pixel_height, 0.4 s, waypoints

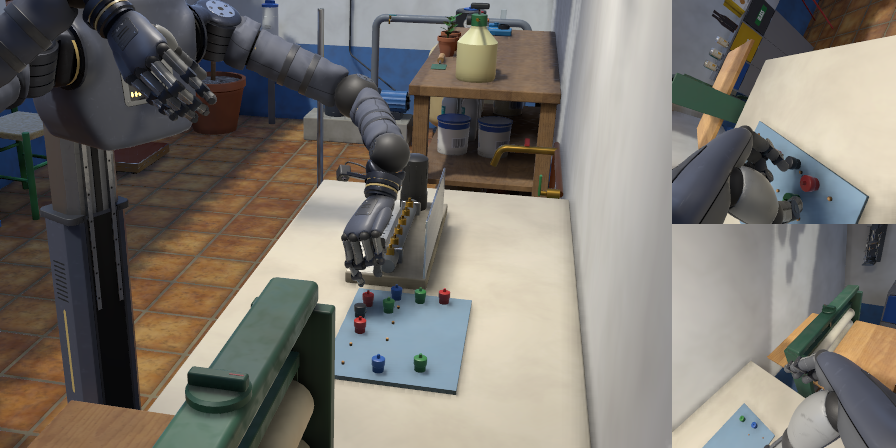R -179 247 1138, 71 67 23, 21 11 -97, 96, tips 15 -12 123, 21 106 124, 4 106 125, -13 107 122, -28 104 102. L 65 629 1363, 21 96 -16, 62 0 78, 19, tips 15 -23 124, 15 -71 125, 6 -43 74, -10 -40 66, -22 -39 60. Base. Camera 696, 0 36 93, 100 -1 0

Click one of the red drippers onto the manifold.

R201085449 L366292030500500500501t500500500i500500500m500500500r500500500l500500500 B500500500
